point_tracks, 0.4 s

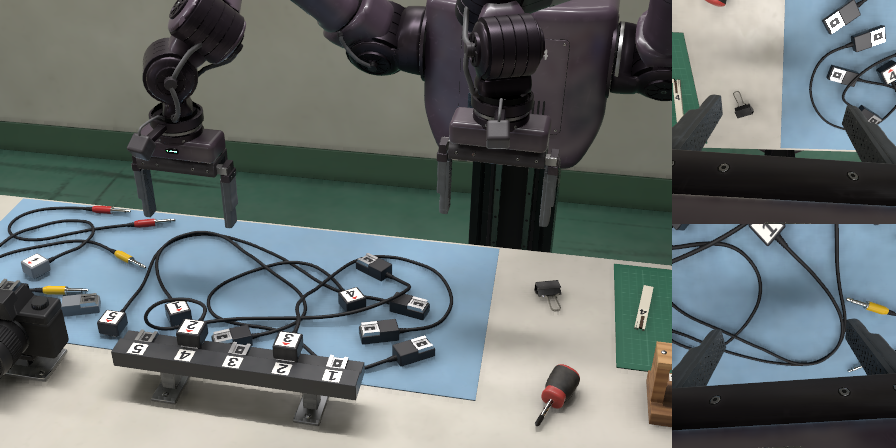R -201 -17 1272, 3 84 54, -96 -13 25, 110. L 193 -19 1128, 3 84 54, -96 -13 26, 110. Camera 1633, -3 -84 -54
0: (177.7, 132.5, 1.207)
1: (232.5, 216.8, 1.255)
2: (145.4, 205.0, 1.288)
10: (499.8, 117.9, 1.064)
11: (440.7, 200.5, 1.145)
12: (547.7, 213.8, 1.112)

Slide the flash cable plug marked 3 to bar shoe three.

0: (206.1, 135.5, 1.175)
1: (241.4, 227.1, 1.210)
2: (177.9, 218.9, 1.232)
10: (500.4, 118.2, 1.064)
11: (441.1, 200.9, 1.145)
12: (548.1, 214.2, 1.112)
